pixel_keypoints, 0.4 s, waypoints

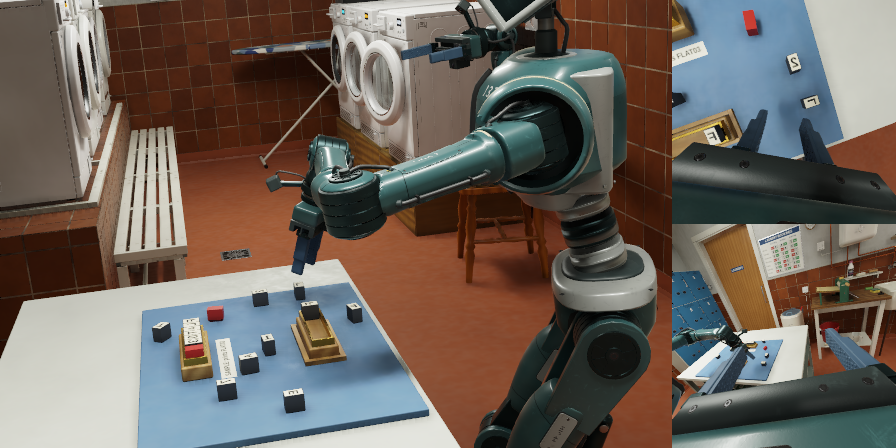R 181 -361 1985, -89 27 -37, -43 -21 88, 110. L -57 69 1665, -22 90 37, 36 -28 89, 46. Base. Camera 617, -8 -96 -27

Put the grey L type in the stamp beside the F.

R629232500599251500568246500 L482464539467546530467562529 B500500500
